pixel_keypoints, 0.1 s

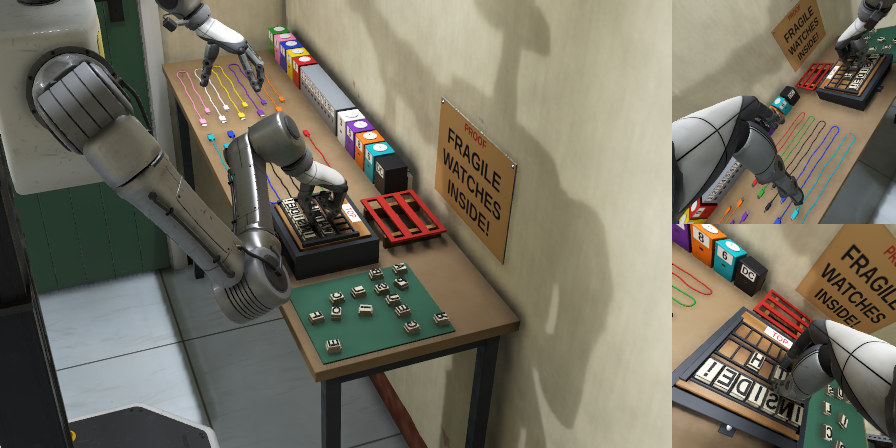R -29 -13 1759, -7 84 54, 95 -11 30, 10, tips 15 32 134, 17 68 135, 7 49 67, -11 46 60. L -237 -314 1925, 0 83 55, -100 -5 7, 104, tips 9 10 133, 25 -112 135, 6 -113 135, -11 -113 131. Base. Camera 1048, 0 -83 -56

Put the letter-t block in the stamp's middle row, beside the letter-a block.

R489413500480490501490489499t501502499i500498499m500500501r500500500 L390214500367288500421291500 B500500500
